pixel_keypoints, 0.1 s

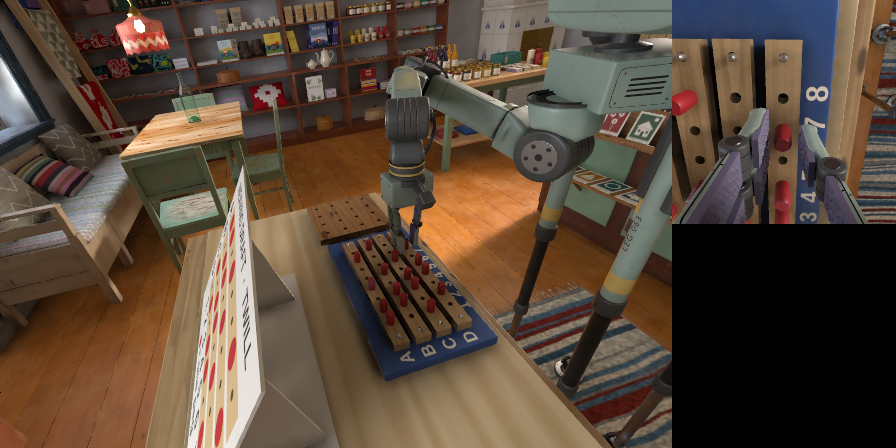R 146 30 665, 11 84 54, 96 -24 17, 23. Base. Camera 472, -11 -83 -54

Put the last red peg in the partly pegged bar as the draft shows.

R569439495 B500500500
